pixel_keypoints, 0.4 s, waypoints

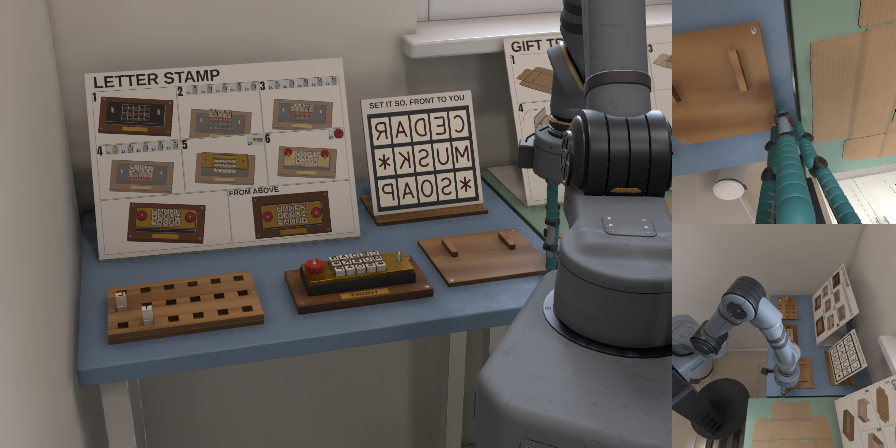R 339 48 1378, 2 90 43, 68 -33 66, 27. Base. Camera 658, -2 -90 -43

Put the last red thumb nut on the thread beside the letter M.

R723390484712510484721494485 B500500500
